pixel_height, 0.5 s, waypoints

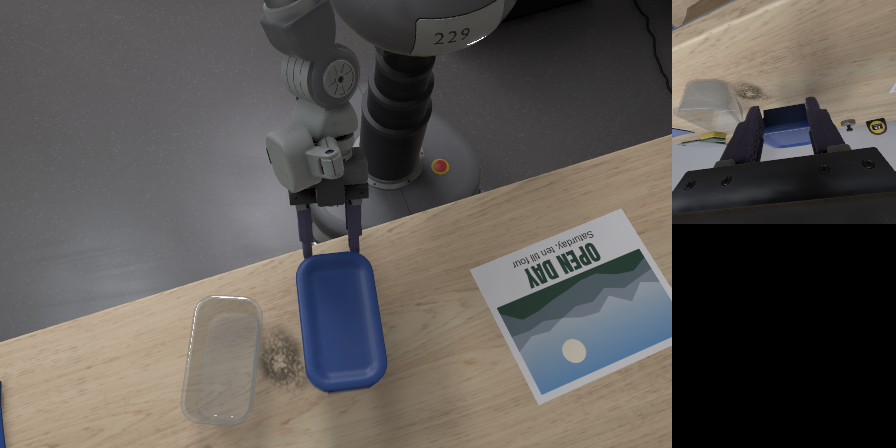R -5 749 264, 5 76 -64, 99 4 12, 49. Camera 853, 0 93 36, 100 0 0

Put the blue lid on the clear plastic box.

R232249103489521502490
